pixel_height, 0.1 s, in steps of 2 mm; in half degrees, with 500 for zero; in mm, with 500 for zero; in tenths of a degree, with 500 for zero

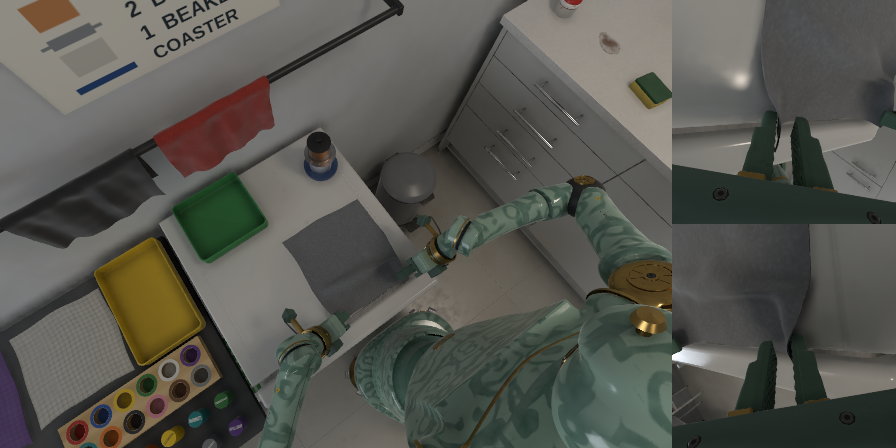R 182 919 160, -50 83 -25, 69 56 47, 15. L 17 916 45, 42 81 40, 66 -58 48, 15. Base. Camera 1795, 0 95 31, 100 0 0

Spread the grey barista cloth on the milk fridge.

R405270441500500501503 L338319442500500500503
